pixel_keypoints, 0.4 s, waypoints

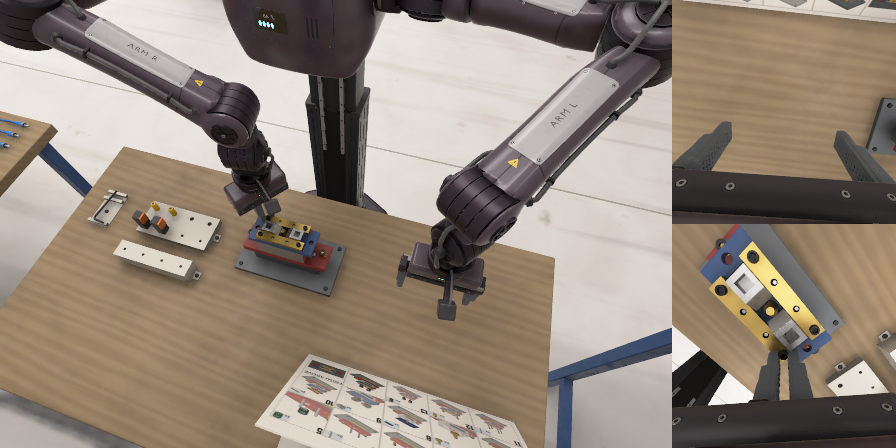R -150 -22 830, 2 49 87, -81 52 -27, 8. L 178 119 714, 3 49 87, -95 -25 17, 110. Base. Camera 857, -3 -49 -87

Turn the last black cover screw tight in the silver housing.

R421433502436483496428481507 L610555500 B500500500
